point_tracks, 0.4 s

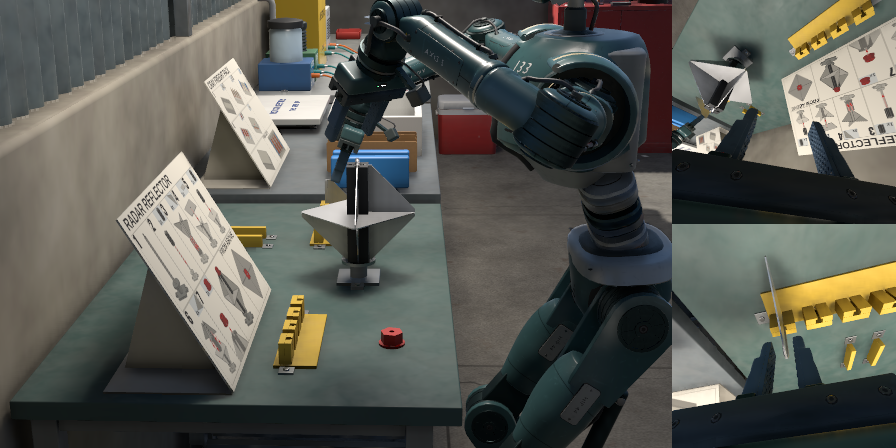R 2 -108 2279, -34 90 29, -6 29 -96, 22. L 23 -146 1579, -30 69 66, -81 18 -56, 60. Base. Camera 664, -2 -96 -29
0: (354.5, 124.5, 2.245)
1: (336.6, 172.0, 2.299)
2: (335.5, 176.6, 2.259)
10: (375.1, 67.0, 1.500)
11: (328.5, 131.6, 1.557)
12: (370.2, 124.9, 1.601)
base: (0.000, 0.000, 0.000)

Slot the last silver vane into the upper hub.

0: (354.6, 128.4, 2.247)
1: (336.8, 175.8, 2.302)
2: (335.7, 180.4, 2.262)
10: (375.1, 67.0, 1.500)
11: (328.5, 131.6, 1.557)
12: (370.2, 125.0, 1.601)
